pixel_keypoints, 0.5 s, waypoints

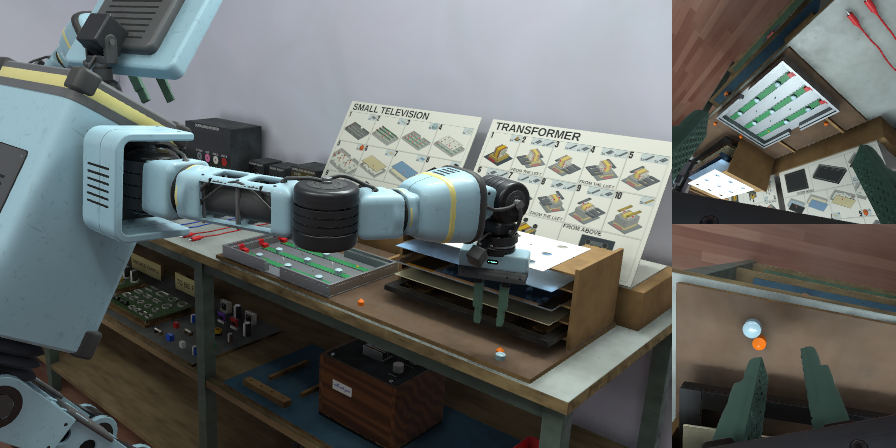R 262 158 1205, -3 96 28, -94 -12 32, 27. L -420 -298 1651, 42 91 6, 24 -18 95, 110. Base. Camera 1353, 3 -96 -28

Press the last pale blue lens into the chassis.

R673546480681649482652645479 L300239500 B500500500
